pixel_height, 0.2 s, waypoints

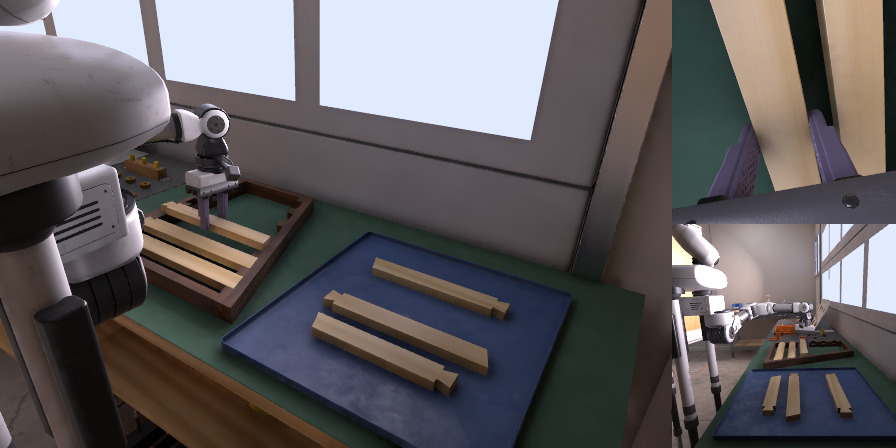R -269 474 970, -5 100 -8, -56 -10 -82, 39. Base. Camera 525, 1 44 90, 100 -2 0

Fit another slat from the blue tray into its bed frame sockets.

R214221047502500498488
